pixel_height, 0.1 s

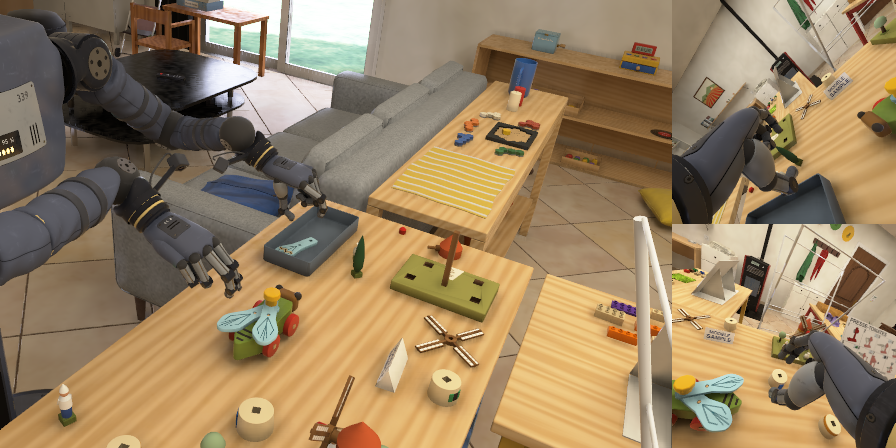R -120 586 824, 42 91 2, 72 -33 -61, 48, tips 15 15 124, 24 78 126, 6 78 125, -10 40 66, -22 39 60. L 10 628 1146, 41 91 -8, -81 40 43, 38, tips 15 -10 114, 15 -83 115, 6 -43 74, -10 -41 66, -22 -39 59. Camera 781, 6 49 87, 99 -11 0

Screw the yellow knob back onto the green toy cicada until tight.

R218283195500500500499t500500500i500500500m500500500r500500500l501501499 L306215154501500500501t499500500i500500500m500500500r500500500l501500499
